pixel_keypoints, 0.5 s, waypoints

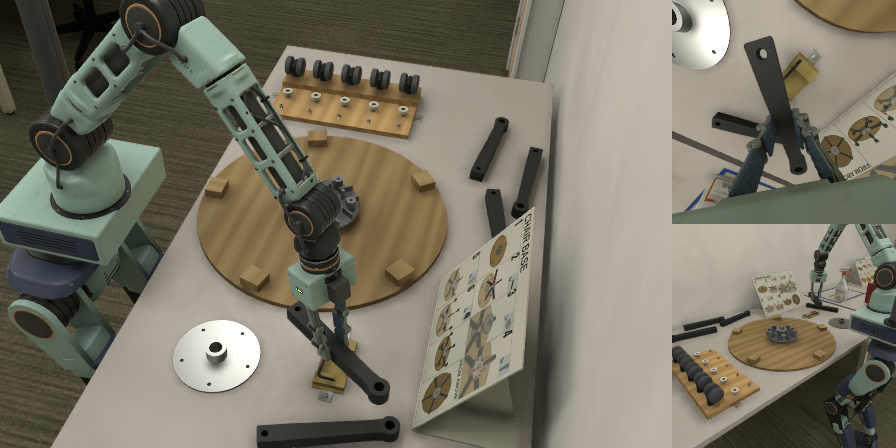R -6 205 1234, 10 80 59, 75 -45 48, 28. Base. Camera 1116, 1 -71 -70

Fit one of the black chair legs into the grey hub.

R469497593461575594480573578 B500500500
